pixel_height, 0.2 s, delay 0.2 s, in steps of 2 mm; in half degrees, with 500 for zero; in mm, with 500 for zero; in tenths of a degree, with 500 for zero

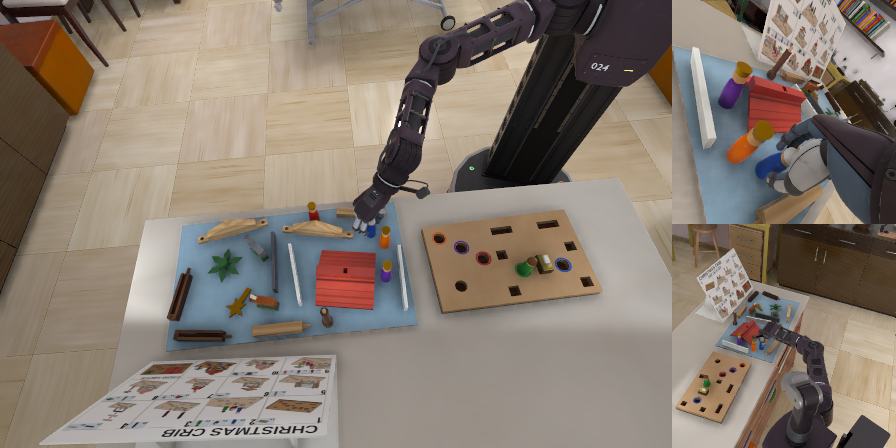R 29 803 435, 0 100 0, -79 0 -61, 29, tips 13 19 104, 20 61 105, 5 61 105, -9 34 55, -18 33 50. Base. Camera 1597, -6 87 48, 100 7 0

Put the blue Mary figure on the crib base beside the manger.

R370224397500500500494t500503500i500496500m500496500r500500499l500500500 B500500500
